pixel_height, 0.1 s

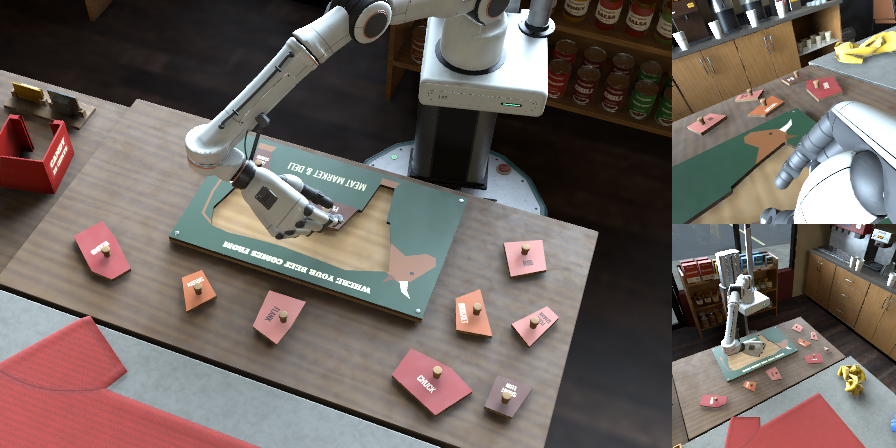R -1 1409 1174, 68 66 32, 43 -2 -90, 13, tips 22 41 177, 22 89 178, 9 64 92, -14 60 81, -32 58 73. Base. Camera 1487, 1 78 63, 100 -1 0

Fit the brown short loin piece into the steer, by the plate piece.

R344226080501508501516t500490500i499512499m499498511r500498506l502496506 B500500500
